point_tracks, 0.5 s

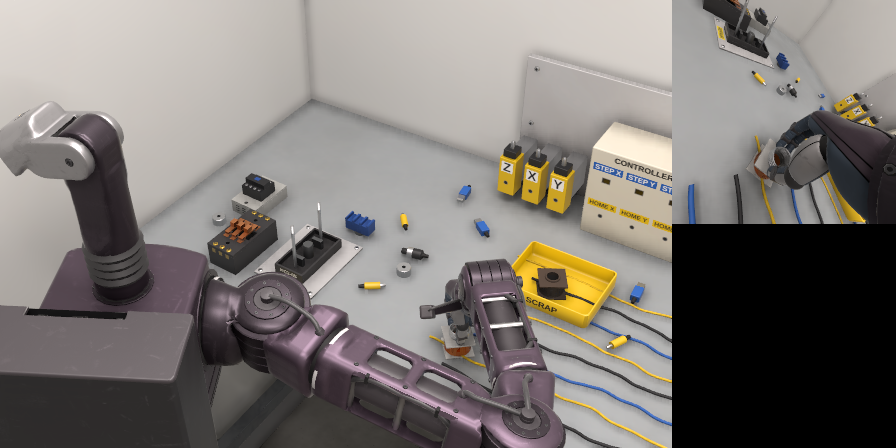R 181 156 1378, 4 78 63, -9 -62 78, 24, tips 13 21 104, 18 57 105, 4 58 105, -11 51 102, -23 53 91. Base. Camera 1042, -4 -77 -63
0: (460.3, 267.5, 1.303)
1: (459.8, 338.5, 1.361)
2: (454.0, 317.3, 1.395)
3: (0.013, 0.021, 0.104)
4: (0.018, 0.057, 0.105)
5: (0.004, 0.058, 0.105)
6: (-0.011, 0.051, 0.102)
7: (-0.023, 0.053, 0.091)
base: (0.000, 0.000, 0.000)

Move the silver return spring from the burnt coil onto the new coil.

0: (460.3, 268.5, 1.304)
1: (458.8, 335.7, 1.368)
2: (454.9, 321.5, 1.391)
3: (0.014, 0.033, 0.101)
4: (0.018, 0.050, 0.104)
5: (0.003, 0.054, 0.104)
